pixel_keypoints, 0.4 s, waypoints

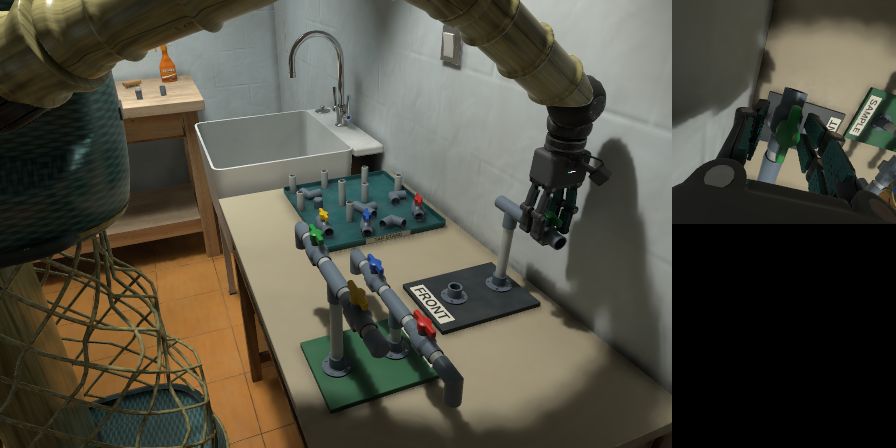R 392 -1 896, 1 86 51, -93 19 -30, 48. Base. Camera 653, -2 -88 -48

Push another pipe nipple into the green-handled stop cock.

R702346496708433494681447489 B500500500
